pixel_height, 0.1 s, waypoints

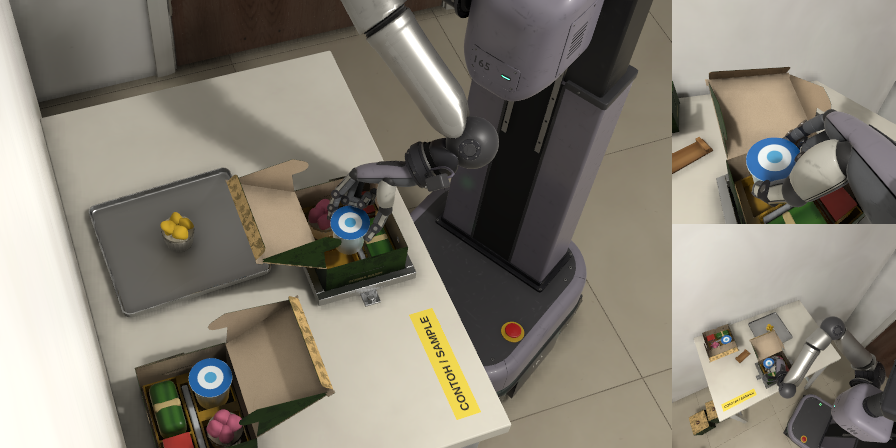R 68 1214 848, -39 73 -56, -85 -5 53, 29, tips 12 11 105, 12 68 106, 5 37 56, -8 35 50. Base. Camera 1311, 3 82 57, 100 -4 0

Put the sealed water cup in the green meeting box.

R343233077500500500485t501505500i500495500m500500500r500500500 B500500500
